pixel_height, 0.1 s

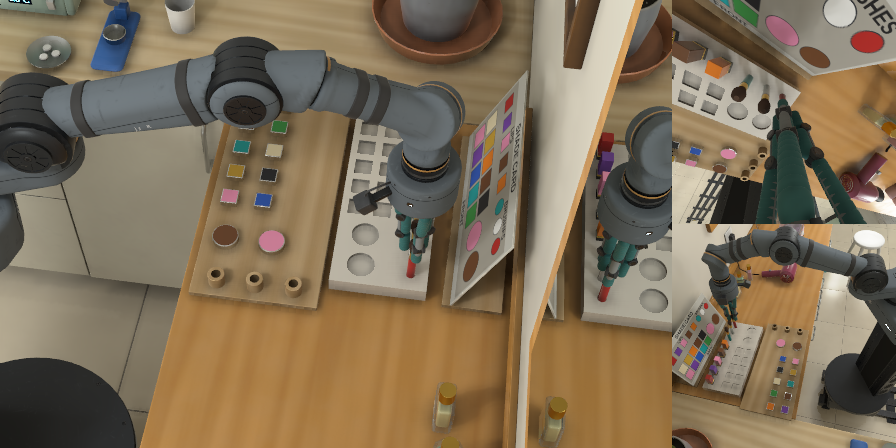R 132 1372 931, 0 100 1, 92 0 -39, 16. Base. Camera 1477, 1 82 58, 100 -1 0

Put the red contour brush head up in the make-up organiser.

R414245103500500500512 B500500500
